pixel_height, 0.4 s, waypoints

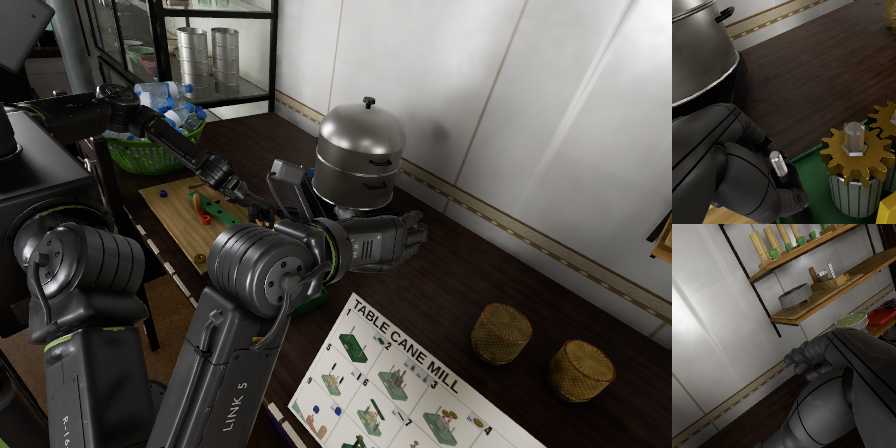R 91 257 376, 17 33 93, 98 -10 -14, 81, tips 13 -10 103, 18 89 104, 3 90 105, -11 90 102, -24 88 86. L -109 627 777, 25 90 -35, -85 2 -53, 8, tips 12 -24 105, 13 -52 105, 6 -37 55, -9 -35 48, -19 -35 44. Base. Camera 752, 8 59 80, 99 -14 0

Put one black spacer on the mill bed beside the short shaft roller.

R377214495500500500500t500500500 L264232118500500500504t500503500i500497500m500500500r500500499l500500500 B500500500
